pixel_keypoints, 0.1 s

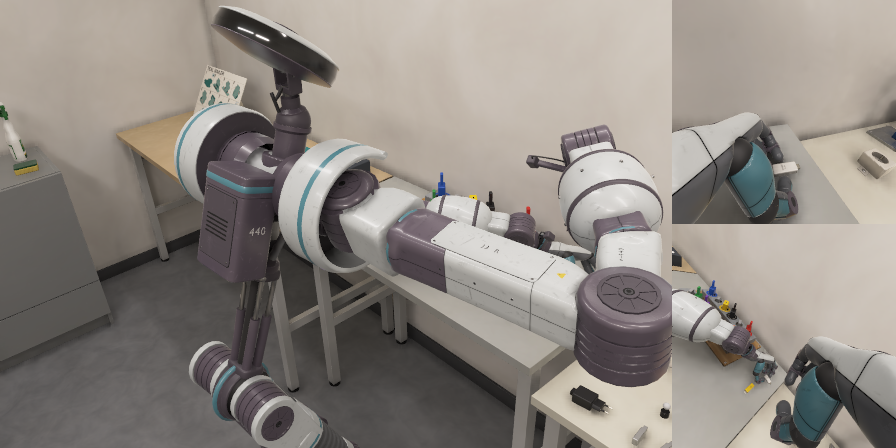R 528 0 1281, 10 87 49, 54 -46 71, 15, tips 25 33 133, 26 83 135, 9 54 93. L 689 183 1588, 38 92 -12, -87 32 -38, 15, tips 25 -33 133, 26 -82 135, 9 -55 92. Base. Camera 1008, -9 -86 -50

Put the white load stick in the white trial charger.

R746424500737505498742492502t500501500i500500501m500500500 L733539501749603502756597500t499499500i500501500m500500500 B500500500
